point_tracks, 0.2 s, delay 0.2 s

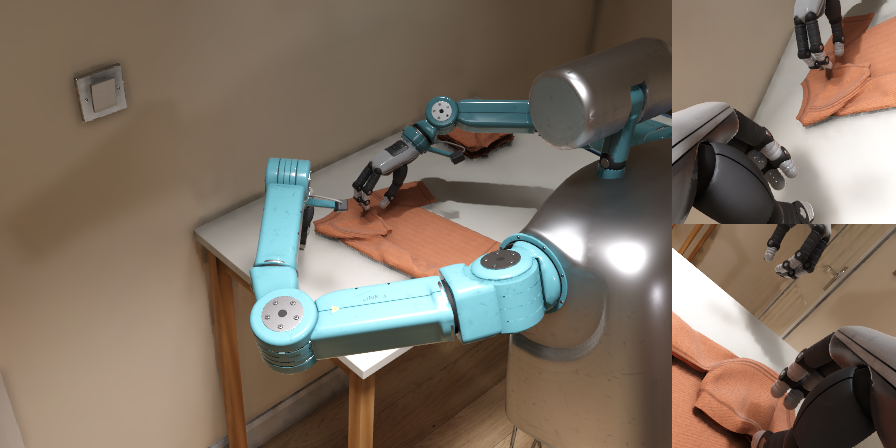R 79 -44 1794, -30 85 43, -81 1 -58, 32, tips 15 23 124, 21 71 126, 4 70 125. L -61 22 1584, 0 80 61, 0 61 -80, 23, tips 15 -28 124, 21 -66 125, 4 -66 125. Base. Camera 1097, 0 -80 -60
0: (392.9, 148.9, 1.743)
1: (383.8, 201.4, 1.809)
2: (363.6, 201.2, 1.779)
3: (0.015, 0.023, 0.124)
4: (0.021, 0.071, 0.126)
5: (0.004, 0.070, 0.125)
10: (299.8, 180.2, 1.511)
11: (300.8, 242.5, 1.567)
12: (301.5, 227.9, 1.601)
13: (0.015, -0.028, 0.124)
14: (0.021, -0.066, 0.125)
15: (0.004, -0.066, 0.125)
base: (0.000, 0.000, 0.000)

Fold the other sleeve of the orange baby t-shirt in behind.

0: (395.5, 138.4, 1.739)
1: (390.3, 190.2, 1.810)
2: (369.6, 191.6, 1.782)
4: (0.021, 0.071, 0.125)
10: (299.8, 180.3, 1.511)
11: (300.8, 242.7, 1.567)
12: (301.5, 228.0, 1.601)
